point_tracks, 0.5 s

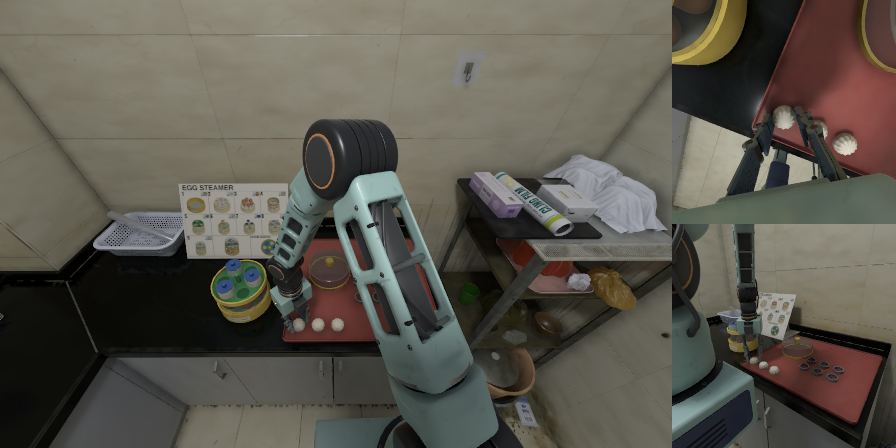R -119 303 761, 0 76 66, 76 -43 49, 38. Base. Camera 764, 0 -75 -66
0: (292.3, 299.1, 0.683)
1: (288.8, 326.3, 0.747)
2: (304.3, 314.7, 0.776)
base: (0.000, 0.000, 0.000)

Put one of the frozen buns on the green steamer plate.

0: (289.2, 288.3, 0.653)
1: (287.3, 316.5, 0.719)
2: (300.7, 306.7, 0.743)
